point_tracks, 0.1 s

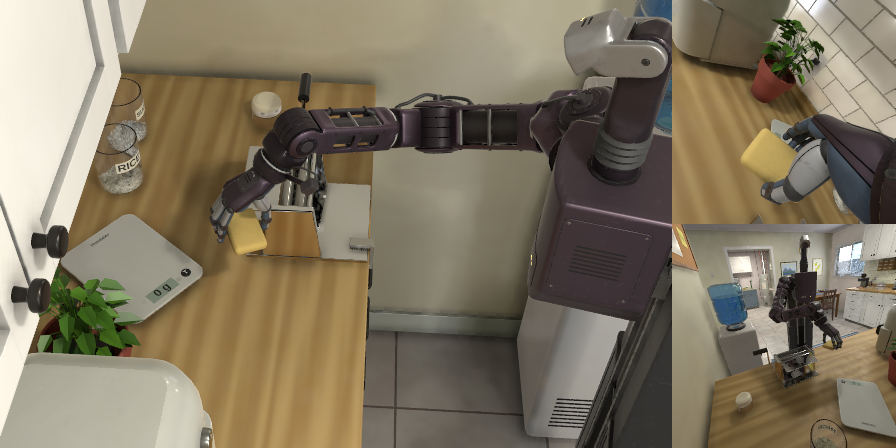R -153 9 1591, -4 69 73, -93 24 -28, 59, tips 13 7 104, 17 83 105, 3 74 105, -10 75 102, -22 74 92. Camera 1335, 2 -68 -73
0: (241.7, 176.5, 1.504)
1: (266.4, 222.5, 1.602)
2: (221.2, 233.9, 1.580)
3: (0.013, 0.007, 0.104)
4: (0.017, 0.083, 0.105)
5: (0.003, 0.074, 0.105)
6: (-0.010, 0.075, 0.102)
7: (-0.022, 0.074, 0.092)

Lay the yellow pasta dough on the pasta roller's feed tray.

0: (243.5, 145.6, 1.525)
1: (263.7, 195.6, 1.618)
2: (226.3, 201.0, 1.605)
3: (0.013, 0.010, 0.104)
5: (0.003, 0.071, 0.104)
7: (-0.023, 0.076, 0.092)
